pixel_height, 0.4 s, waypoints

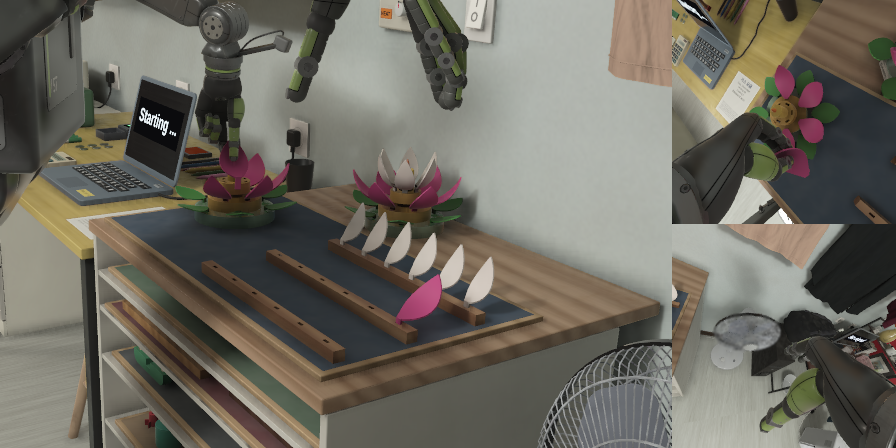R 32 106 712, 0 100 -1, 100 0 8, 96, tips 15 -12 123, 21 106 124, 4 106 125, -13 107 122, -28 104 102. L -165 348 1508, 13 88 -46, 24 -47 -85, 0, tips 15 -40 124, 24 -52 125, 5 -51 125, -10 -43 56, -22 -42 51. Base. Camera 493, 1 29 96, 100 -4 0

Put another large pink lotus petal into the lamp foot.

R370088387500500500500 L202136157503465502500t501485494i499507497m500509495r500500500l501501501 B500500500
